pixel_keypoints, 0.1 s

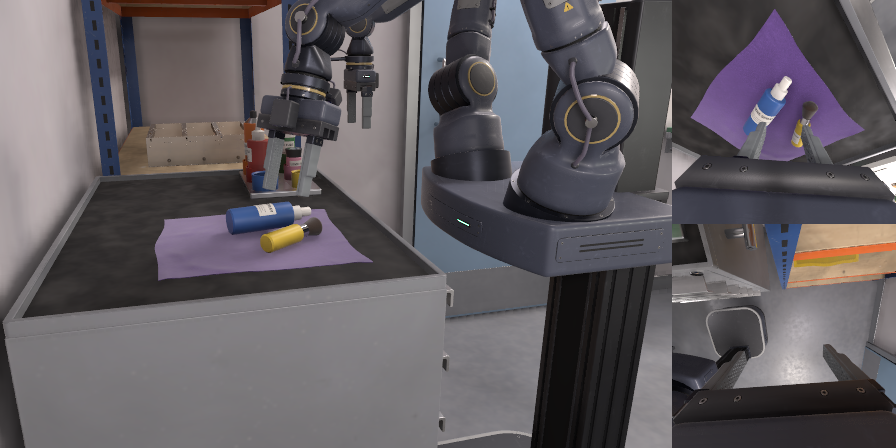R 55 -252 1386, 0 96 29, -26 -28 92, 110. L -71 -56 816, -19 98 7, 83 19 -52, 50. Base. Camera 1216, 0 -96 -29

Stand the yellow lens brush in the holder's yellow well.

R522269500530349500514340500 L473334470475467458436455465 B500500500
